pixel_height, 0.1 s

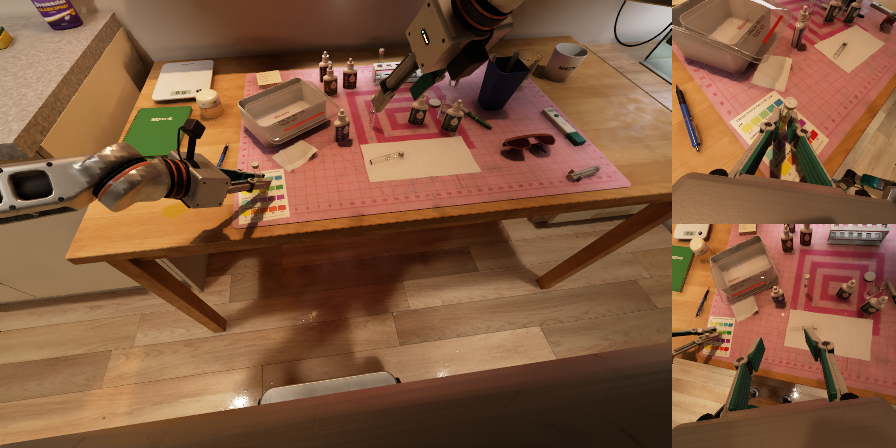R 111 275 455, -25 85 46, 89 1 47, 70. L -168 459 425, 52 64 57, 74 0 -68, 12. Camera 503, 0 83 56, 100 0 0

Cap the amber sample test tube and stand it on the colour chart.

R399094227500500500500 L259180043500500500488
